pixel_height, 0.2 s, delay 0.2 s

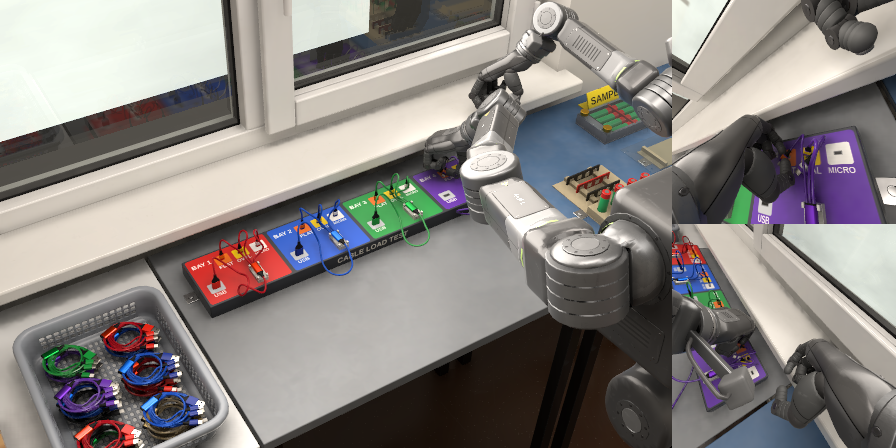R 336 1041 1516, -1 94 -35, -91 13 38, 9, tips 18 30 106, 17 64 108, 6 43 74, -10 40 66, -21 39 59. L 227 1132 1425, -5 100 -7, 83 1 -56, 0, tips 17 -34 107, 18 -56 109, 6 -43 74, -10 -40 66, -21 -39 59. Base. Camera 1160, 0 67 75, 100 0 0

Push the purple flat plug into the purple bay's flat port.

R493113119500500500499t500500500i500500499m500500500r500500500l500500500 L442174028500500500499t501496497i501505497m501500497r500500497l500500497 B500500500
